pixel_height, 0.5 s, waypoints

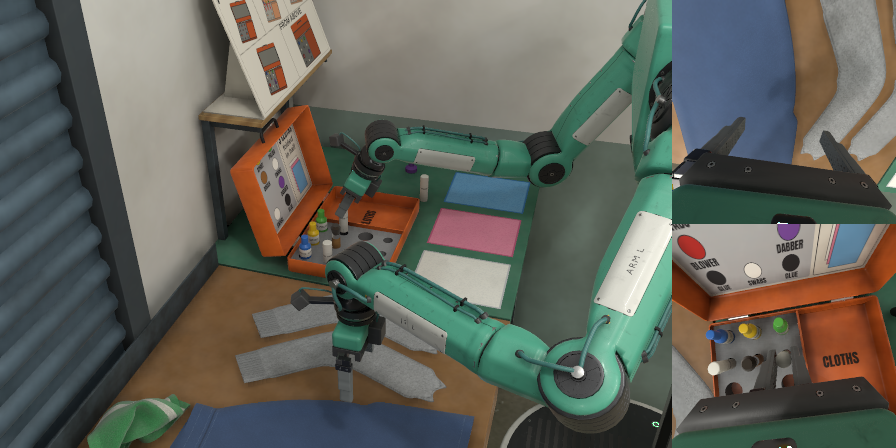R -9 903 1418, -42 90 14, 32 0 95, 20. L 11 885 887, 0 100 0, 32 0 95, 110. Base. Camera 999, -2 55 83, 100 3 0

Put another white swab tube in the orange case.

R342210090500500500495 L356368115 B500500500
